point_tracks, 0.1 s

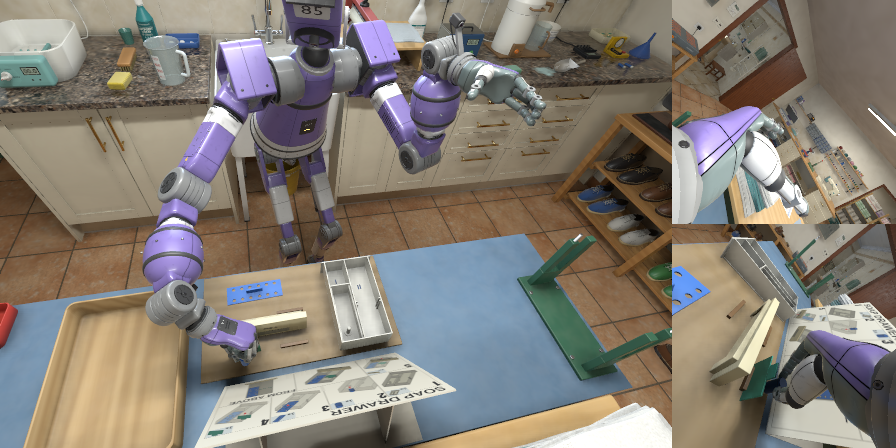R -211 302 766, 0 84 54, 100 -4 6, 4, tips 15 32 124, 16 59 125, 7 44 66, -10 41 58. L 299 -217 594, -19 73 -65, -98 -21 5, 96, tips 15 12 123, 21 -106 124, 4 -106 125, -13 -107 122. Base. Camera 863, 7 -63 -77
0: (234.2, 319.4, 0.701)
1: (237.4, 355.7, 0.766)
2: (248.2, 355.0, 0.767)
3: (0.015, 0.032, 0.124)
4: (0.016, 0.059, 0.125)
5: (0.007, 0.044, 0.066)
6: (-0.010, 0.041, 0.058)
10: (495.7, 70.9, 0.673)
11: (471.2, 94.2, 0.597)
12: (536.9, 106.6, 0.591)
13: (0.015, 0.012, 0.123)
14: (0.021, -0.106, 0.124)
15: (0.004, -0.106, 0.125)
16: (-0.013, -0.107, 0.122)
base: (0.000, 0.000, 0.000)

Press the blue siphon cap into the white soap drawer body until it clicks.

0: (248.0, 309.1, 0.685)
1: (247.8, 346.4, 0.750)
2: (256.6, 347.5, 0.749)
3: (0.017, 0.048, 0.119)
4: (0.018, 0.044, 0.120)
5: (0.007, 0.044, 0.063)
6: (-0.010, 0.042, 0.056)
10: (495.6, 70.8, 0.673)
11: (471.1, 94.0, 0.597)
12: (536.8, 106.5, 0.591)
